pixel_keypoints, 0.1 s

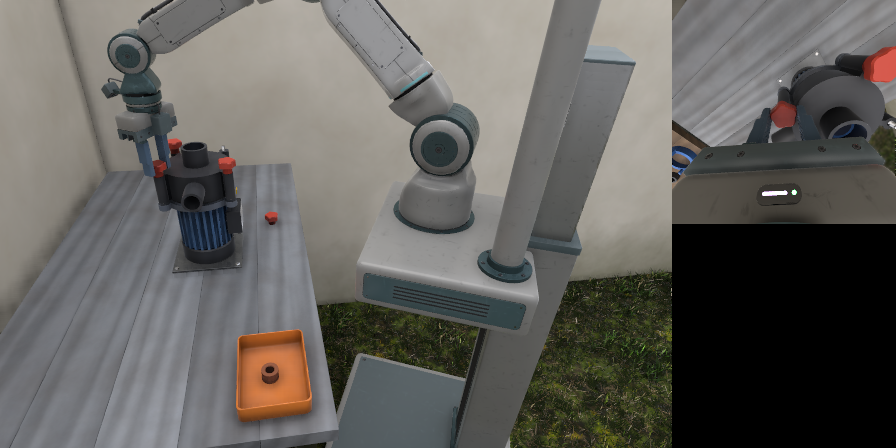R -370 -120 906, -2 85 53, 38 -48 79, 36. Base. Camera 1401, 2 -85 -52

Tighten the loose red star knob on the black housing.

R308329501309418511332410489
